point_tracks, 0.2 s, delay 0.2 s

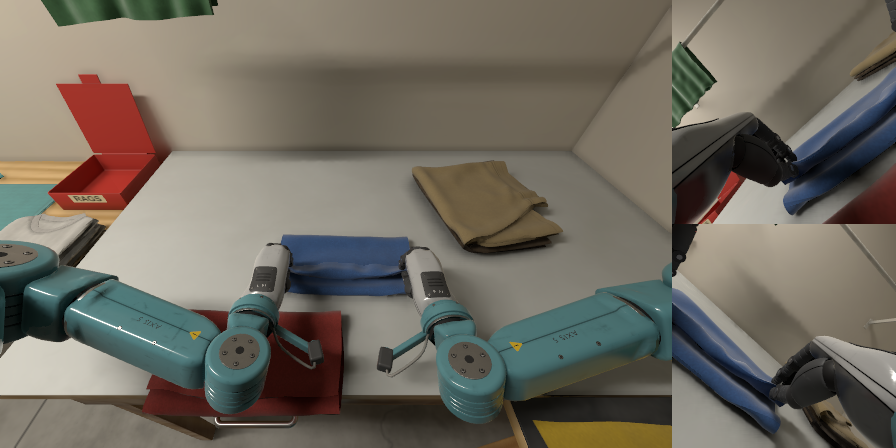R 132 85 502, 0 10 99, 0 -99 10, 0, tips 16 38 125, 22 53 126, 5 53 126. L -95 79 507, 0 11 99, 0 99 -11, 0, tips 15 -37 125, 22 -52 126, 4 -50 125. Base. Head 0 45. Camera 1300, 0 -71 -71
0: (427.7, 274.4, 0.382)
1: (406.0, 274.3, 0.501)
2: (405.6, 263.4, 0.503)
3: (0.016, 0.038, 0.125)
4: (0.022, 0.053, 0.126)
5: (0.005, 0.053, 0.126)
10: (268.9, 269.1, 0.388)
11: (284.5, 270.6, 0.506)
12: (284.7, 259.8, 0.508)
13: (0.015, -0.037, 0.125)
14: (0.022, -0.052, 0.126)
15: (0.004, -0.050, 0.125)
base: (0.000, 0.000, 0.000)
head: (0.001, 0.785)

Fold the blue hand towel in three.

0: (426.7, 263.2, 0.384)
1: (406.0, 285.7, 0.494)
2: (404.0, 250.1, 0.508)
3: (0.015, 0.017, 0.124)
4: (0.021, 0.078, 0.125)
5: (0.004, 0.075, 0.125)
10: (270.5, 259.1, 0.388)
11: (284.9, 282.3, 0.499)
12: (286.2, 247.2, 0.513)
13: (0.015, -0.017, 0.124)
14: (0.021, -0.076, 0.125)
15: (0.005, -0.076, 0.125)
head: (0.001, 0.782)
